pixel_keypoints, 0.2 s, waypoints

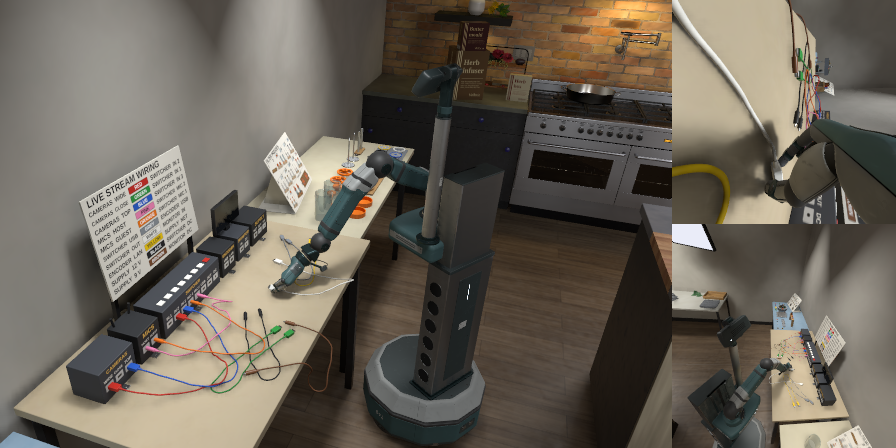R -223 236 2019, -67 51 54, -33 44 -84, 14, tips 16 26 124, 16 65 125, 7 45 63. Base. Camera 2043, 3 -88 -48

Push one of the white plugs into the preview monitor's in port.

R460569498442585501437597495t500491500i500511500m500499506 B500500500
